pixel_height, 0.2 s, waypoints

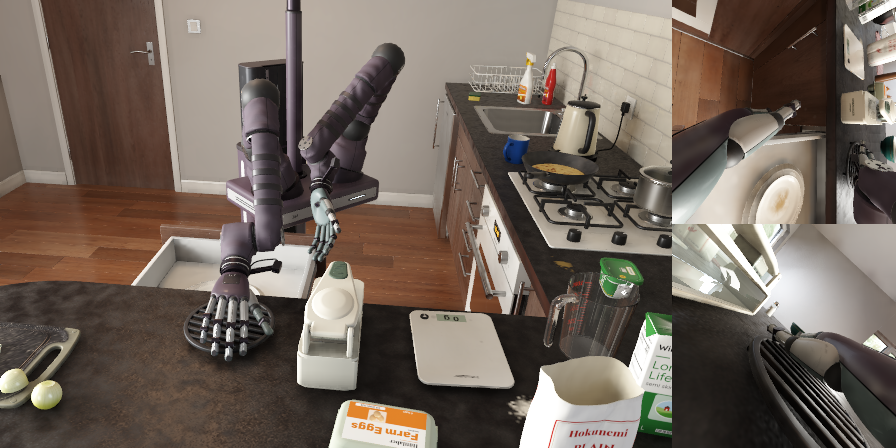R -180 693 861, -2 85 -53, 12 -52 -84, 15, tips 77 100 97, 31 125 135, 6 133 144, -20 126 137, -45 106 117. L -66 620 1258, -55 15 -82, -61 -74 27, 15, tips 77 -100 97, 31 -125 135, 6 -134 143, -20 -126 137, -45 -106 117. Camera 816, 1 43 90, 100 -3 0

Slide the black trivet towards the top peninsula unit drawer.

R238335121501500500498t500500500i500495503m500500500r501499501l500501500 L303228195501499500499i500500501m500500501l500500500
